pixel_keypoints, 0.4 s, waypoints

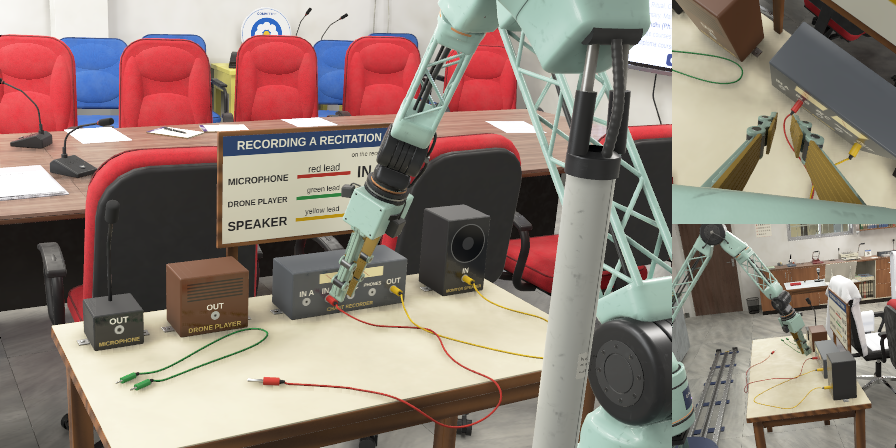R 19 133 1898, -33 82 47, 55 -24 80, 28. Base. Camera 780, 5 -95 -29

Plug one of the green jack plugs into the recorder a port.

R472533465447615452451602457 B500500500
